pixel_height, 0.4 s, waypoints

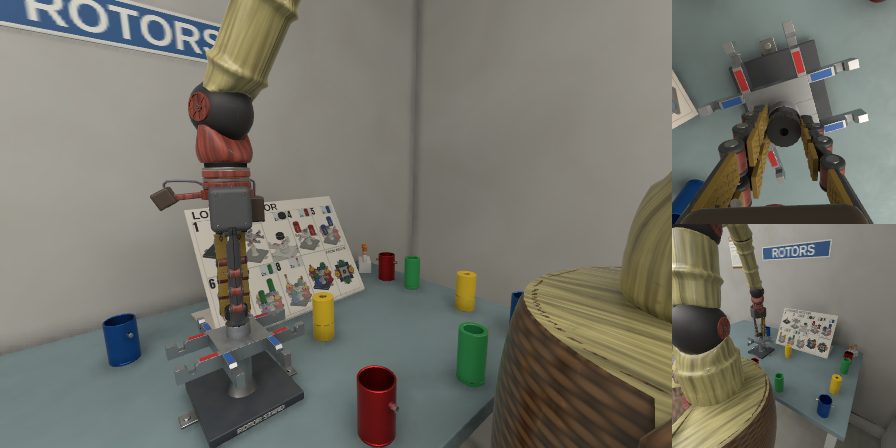R -154 200 424, -1 100 -1, 39 0 -92, 31. Base. Camera 349, 0 18 98, 100 2 0

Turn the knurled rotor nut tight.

R236305150499555500511 B500500500
